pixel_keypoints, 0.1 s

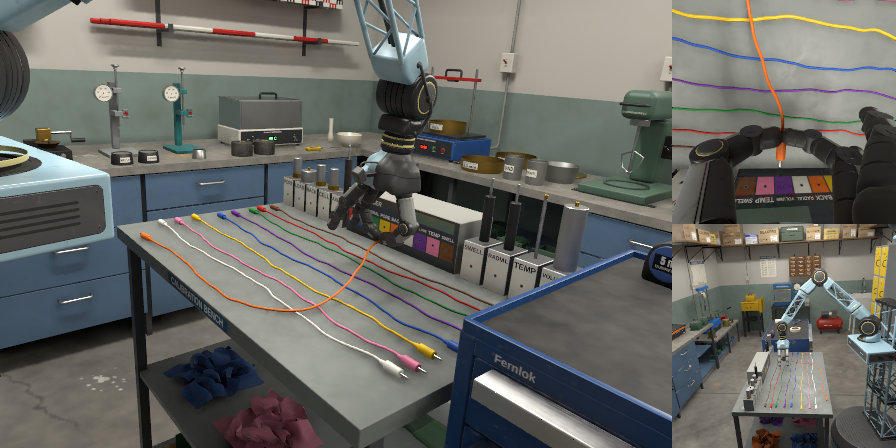R 84 30 997, -14 93 34, -65 -35 68, 0, tips 0 -14 158, 30 104 172, 0 8 160, -30 104 172. Base. Camera 1242, 6 -95 -29

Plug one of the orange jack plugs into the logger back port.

R538429551531517548524511548t500503499i500499500m500495497r500499500 B500500500
